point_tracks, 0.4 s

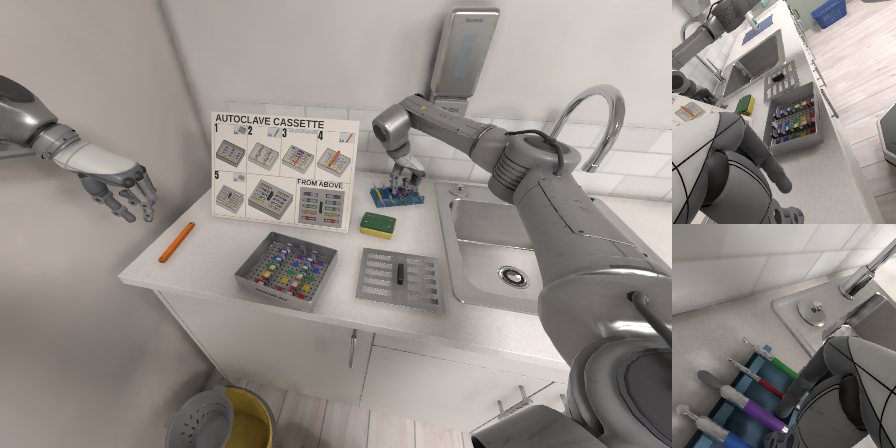R 208 -106 814, -17 76 62, 97 3 23, 7, tips 16 34 134, 17 67 135, 7 47 80, -11 43 71. L -396 -16 502, 0 75 66, -100 4 -5, 7, tips 16 -34 134, 17 -67 135, 7 -47 80, -11 -43 71. Base. Head -18 41. Camera 490, 0 -76 -66
0: (412.7, 156.0, 0.739)
1: (395.3, 190.1, 0.811)
2: (403.0, 190.6, 0.817)
3: (0.016, 0.034, 0.134)
4: (0.017, 0.067, 0.135)
5: (0.007, 0.047, 0.080)
6: (-0.011, 0.043, 0.071)
10: (100.0, 159.8, 0.424)
11: (129.8, 215.2, 0.502)
12: (143.8, 214.7, 0.503)
13: (0.016, -0.034, 0.134)
14: (0.017, -0.067, 0.135)
15: (0.007, -0.047, 0.080)
16: (-0.011, -0.043, 0.071)
base: (0.000, 0.000, 0.000)
head: (-0.309, 0.710)

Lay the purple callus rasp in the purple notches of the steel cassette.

0: (412.3, 157.3, 0.742)
1: (395.0, 191.2, 0.813)
2: (402.6, 191.7, 0.820)
3: (0.016, 0.035, 0.134)
4: (0.016, 0.068, 0.135)
6: (-0.011, 0.044, 0.072)
10: (99.9, 159.8, 0.423)
11: (129.8, 215.3, 0.502)
12: (143.7, 214.7, 0.503)
13: (0.016, -0.034, 0.135)
14: (0.016, -0.067, 0.135)
head: (-0.307, 0.709)
